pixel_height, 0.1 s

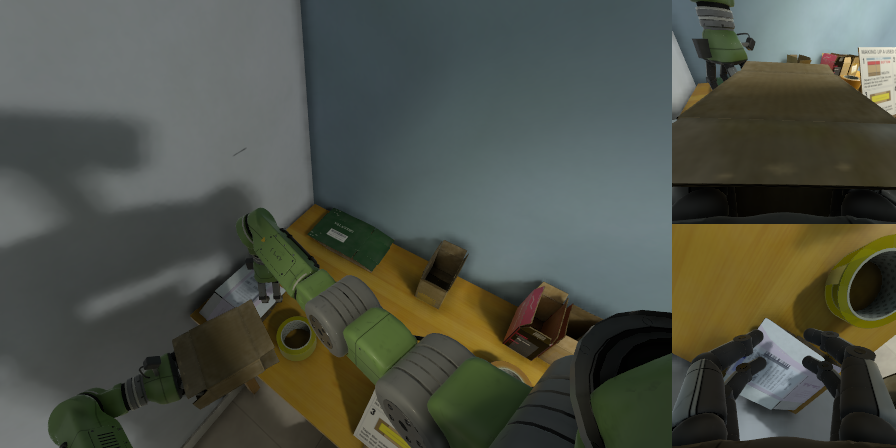R -174 758 463, 0 100 0, 5 0 -100, 44, tips 18 -30 147, 18 30 147, -18 30 146, -18 -30 146. L -256 700 257, 83 19 52, 53 -1 -85, 106, tips 18 64 149, 18 -58 153, -18 -60 152, -18 63 151. Base. Camera 848, 0 73 69, 100 0 0

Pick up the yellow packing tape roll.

R281296089500546500499t500500500i500500500m500500500r500500500 L221353148500500500520t499536480i500448468m500449468r500547469 B500500500
